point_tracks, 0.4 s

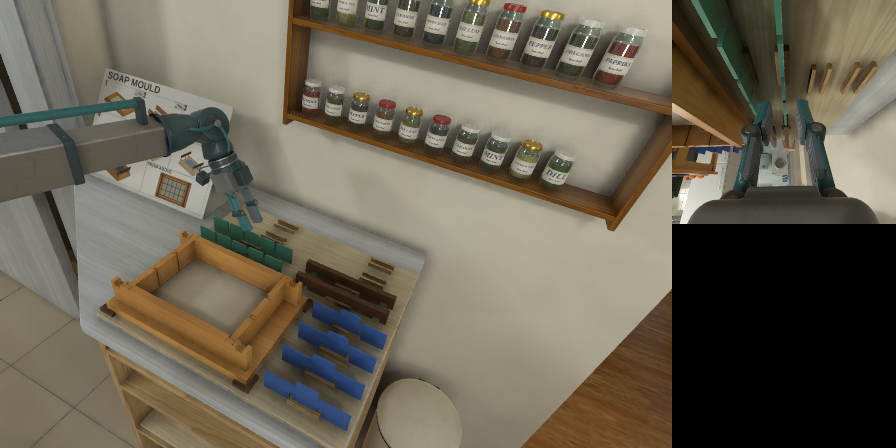R -198 -8 885, 31 86 40, 42 -50 76, 26. Camera 639, 13 -79 -60
0: (228.1, 172.2, 0.838)
1: (243.8, 224.5, 0.868)
2: (255.6, 214.7, 0.903)

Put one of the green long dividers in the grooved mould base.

0: (228.6, 186.4, 0.860)
1: (244.0, 237.0, 0.890)
2: (255.5, 226.9, 0.925)
